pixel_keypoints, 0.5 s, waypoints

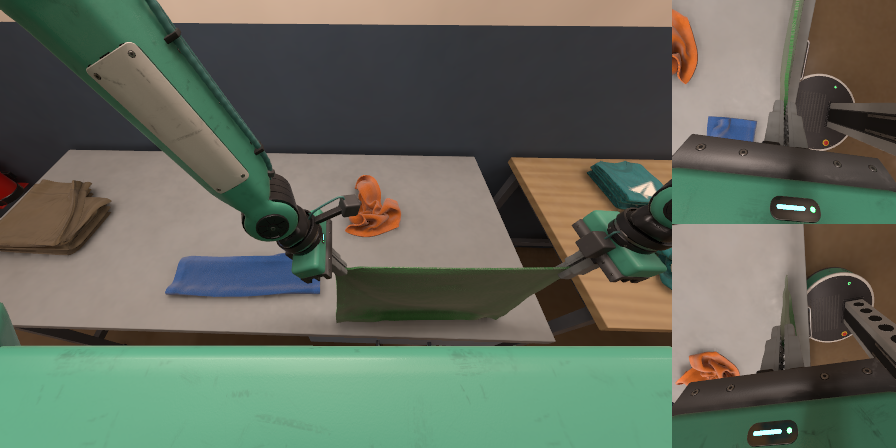R 447 91 488, -8 59 80, 0 81 -59, 3. L 8 84 486, 47 52 72, 0 81 -59, 3. Base. Head 0 54. Camera 1537, 0 -58 -81

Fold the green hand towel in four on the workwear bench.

R759506612705548587710560595 L472507609503555595503545586 B500500500
